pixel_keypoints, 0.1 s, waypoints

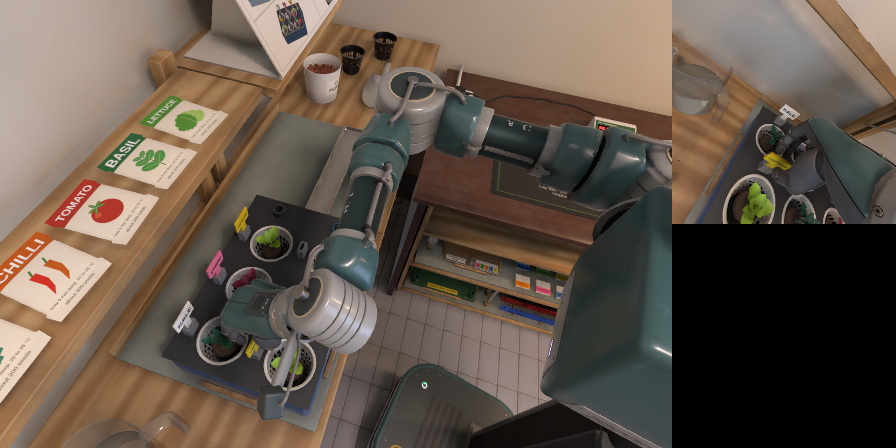R -122 171 567, -9 56 83, -91 -38 16, 19, tips 14 30 124, 24 64 126, 7 64 125, -10 41 59, -22 41 53. Base. Camera 731, 5 -59 -81

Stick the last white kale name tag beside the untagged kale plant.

R409624499430678498405661499t500499500i500501500m500502500r500500505l501499503 B500500500
